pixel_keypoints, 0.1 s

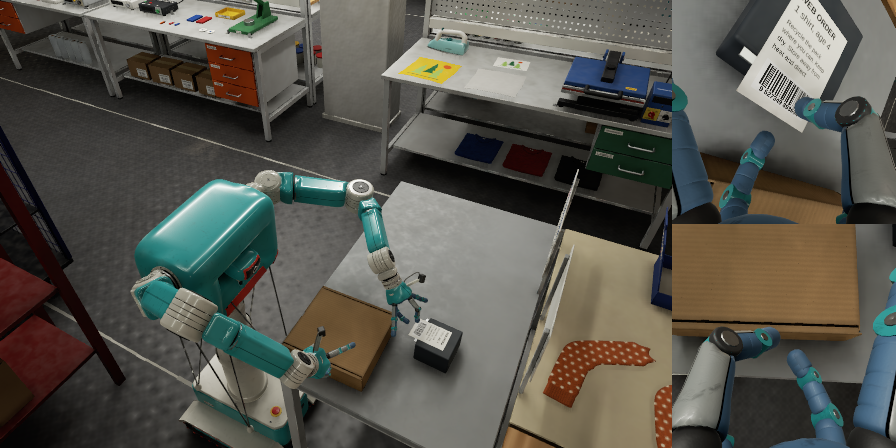R -31 379 1354, 31 15 94, 42 86 -28, 13, tips 0 -13 123, 93 0 111, 0 13 123, -91 0 113. L 236 300 1512, 46 88 14, 63 -21 -74, 27, tips 0 20 123, 96 0 109, 0 -20 123, -95 0 110. Base. Camera 2131, -3 -75 -66

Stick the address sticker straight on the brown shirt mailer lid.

R473707500487693499490706501t500500500i503500497m500500499r496500496 L558597503580645505570646501t500500500i501500499m500500500r498500498 B500500500
